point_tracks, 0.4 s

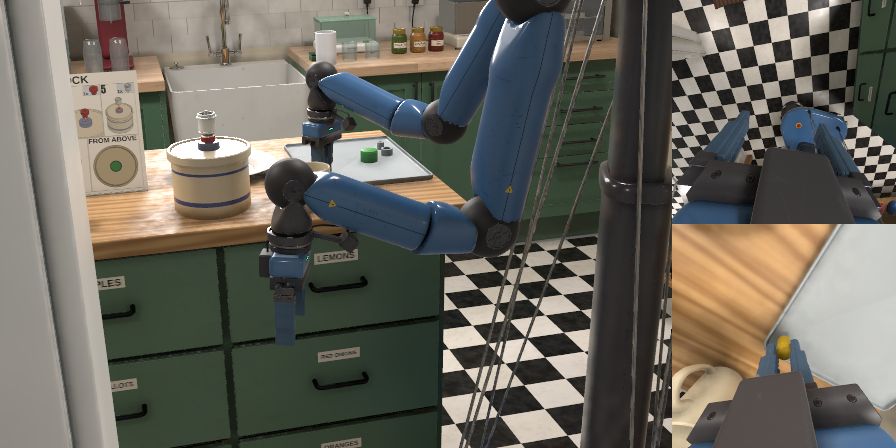R -33 -125 2057, 0 93 37, 56 -31 77, 20. L -70 151 1341, -1 94 34, 10 -33 94, 94. Base. Camera 638, -3 -94 -35
0: (321.0, 120.8, 2.012)
1: (316.3, 172.2, 2.041)
2: (325.8, 167.9, 2.072)
10: (289.6, 248.5, 1.300)
11: (295.2, 305.1, 1.394)
12: (284.0, 337.7, 1.288)
base: (0.000, 0.000, 0.000)

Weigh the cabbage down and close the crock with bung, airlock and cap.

0: (327.8, 100.8, 1.983)
1: (319.2, 150.5, 2.028)
2: (324.1, 148.4, 2.043)
10: (289.6, 248.4, 1.300)
11: (295.2, 305.1, 1.394)
12: (284.0, 337.7, 1.288)
